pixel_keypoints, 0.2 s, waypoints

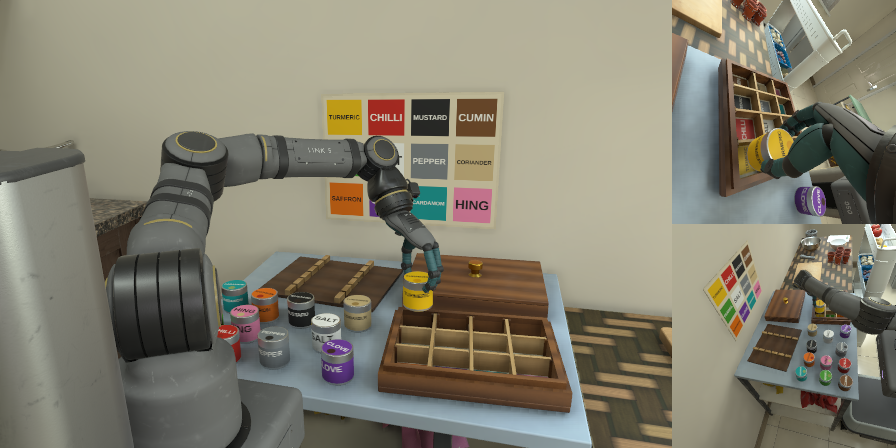R 139 92 891, 3 95 30, 52 24 -82, 43, tips 13 10 104, 18 66 105, 4 67 105. Base. Camera 478, -3 -95 -30

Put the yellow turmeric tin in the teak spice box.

R583502512572597503591611518t500514498i499492499m501494499 B500500500
